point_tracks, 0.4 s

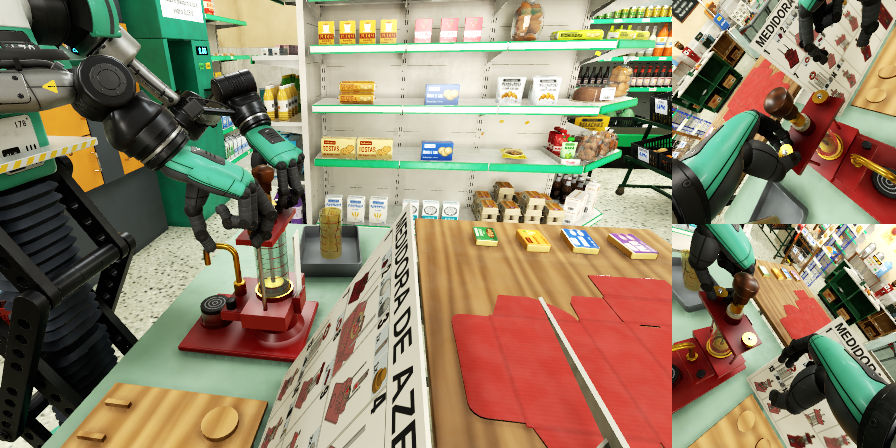R -138 20 501, 2 91 42, 95 -15 29, 44, tips 15 17 124, 24 76 125, 6 77 125, -10 40 66, -22 39 60. L -107 -38 684, 1 91 42, -79 -24 56, 11, tips 27 -33 123, 24 -60 124, 4 -58 123, -10 -42 56, -22 -42 51. Camera 1255, -1 -91 -41
0: (218.4, 149.6, 0.450)
1: (207.0, 242.3, 0.491)
2: (256.0, 234.4, 0.510)
3: (0.015, 0.017, 0.124)
4: (0.024, 0.076, 0.125)
5: (0.006, 0.077, 0.125)
6: (-0.010, 0.040, 0.066)
7: (-0.022, 0.039, 0.060)
10: (270.9, 136.3, 0.635)
11: (270.7, 200.5, 0.693)
12: (282.5, 204.0, 0.676)
13: (0.027, -0.033, 0.123)
14: (0.024, -0.060, 0.124)
15: (0.004, -0.058, 0.123)
16: (-0.010, -0.042, 0.056)
17: (-0.022, -0.042, 0.051)

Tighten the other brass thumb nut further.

0: (219.9, 149.7, 0.451)
1: (208.1, 242.3, 0.492)
2: (257.3, 234.4, 0.511)
4: (0.023, 0.077, 0.125)
5: (0.007, 0.077, 0.125)
6: (-0.010, 0.040, 0.065)
7: (-0.021, 0.039, 0.060)
10: (273.2, 135.7, 0.636)
11: (274.9, 200.3, 0.692)
12: (282.6, 202.6, 0.681)
13: (0.015, -0.073, 0.100)
14: (0.021, -0.042, 0.117)
15: (0.005, -0.046, 0.117)
16: (-0.010, -0.043, 0.056)
17: (-0.021, -0.041, 0.052)
